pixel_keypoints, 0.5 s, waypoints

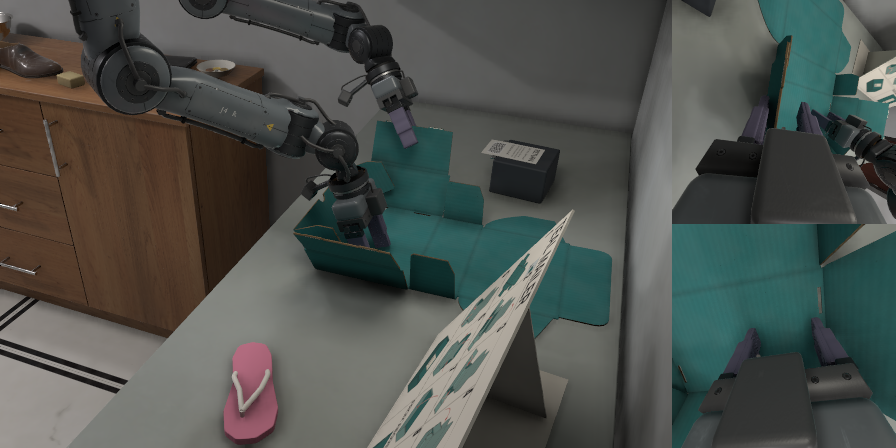R 68 50 1167, 33 86 39, -33 49 -81, 75. L 147 -160 1288, 38 92 -8, -32 5 -95, 42. Base. Camera 670, 0 -85 -52

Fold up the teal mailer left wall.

R512465504540533505525576505 L549292501572374517575376486 B500500500
